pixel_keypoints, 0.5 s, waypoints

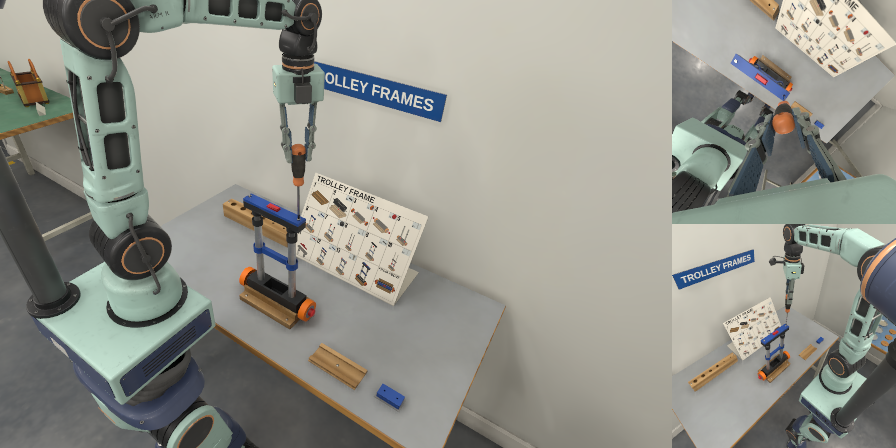R -84 -163 927, -5 80 59, 95 -14 27, 31. Base. Camera 974, 6 -80 -60

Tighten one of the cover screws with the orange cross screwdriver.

R462312502456385522467396482 B500500500
